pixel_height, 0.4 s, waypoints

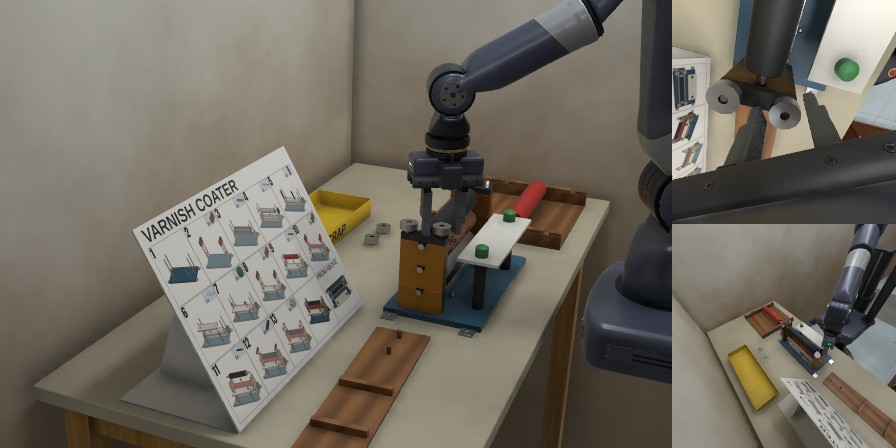R 178 544 1377, 0 100 -1, 99 1 14, 40. Base. Camera 705, 1 37 93, 100 -2 0

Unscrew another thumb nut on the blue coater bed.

R441225162499611499500 B500500500
